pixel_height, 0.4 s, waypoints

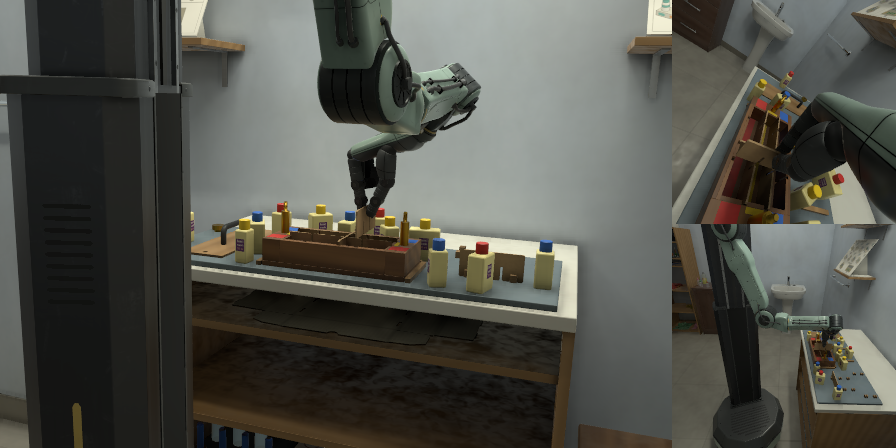R 61 198 1198, -10 99 6, -85 -12 52, 0, tips 20 45 149, 22 61 150, 8 54 76, -13 52 67. Base. Camera 327, 1 19 98, 100 -3 0

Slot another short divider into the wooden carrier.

R364210120507501497501t503514496i501490496m500500500r500500500 B500500500
